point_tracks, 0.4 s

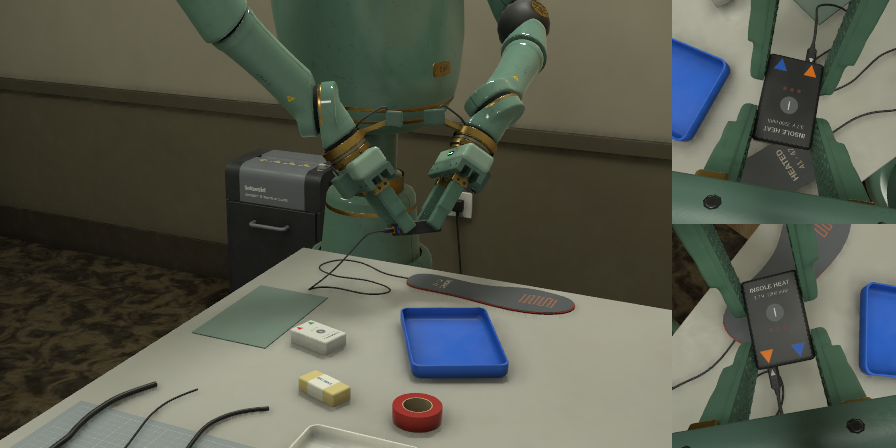R 95 -1 1400, 58 80 15, 28 -3 -96, 42. L 141 -5 1414, -50 84 -20, -29 5 95, 41. Camera 541, 0 -95 -31
0: (352.5, 157.3, 1.382)
1: (391.8, 223.1, 1.429)
2: (406.2, 222.0, 1.370)
10: (466.5, 153.9, 1.438)
11: (421.0, 220.8, 1.443)
12: (436.9, 218.6, 1.385)

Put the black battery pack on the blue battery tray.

0: (352.3, 157.6, 1.382)
1: (392.7, 223.2, 1.425)
2: (404.9, 222.3, 1.376)
10: (466.4, 153.6, 1.437)
11: (418.1, 220.9, 1.453)
12: (439.8, 217.8, 1.373)
